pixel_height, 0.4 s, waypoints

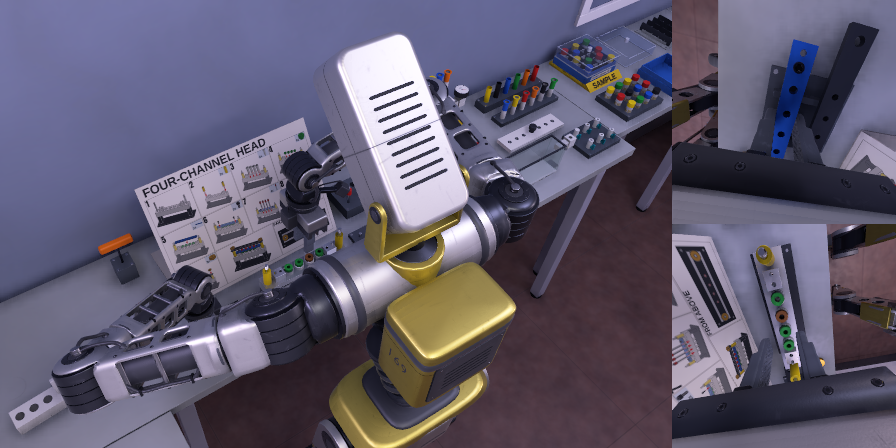R -37 1044 841, 0 100 0, 56 0 -83, 30. L -242 1186 675, 0 100 0, -56 0 83, 21. Base. Camera 1216, 2 76 65, 100 -3 0

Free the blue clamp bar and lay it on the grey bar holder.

R303239172 L206341021500500500479 B500500500
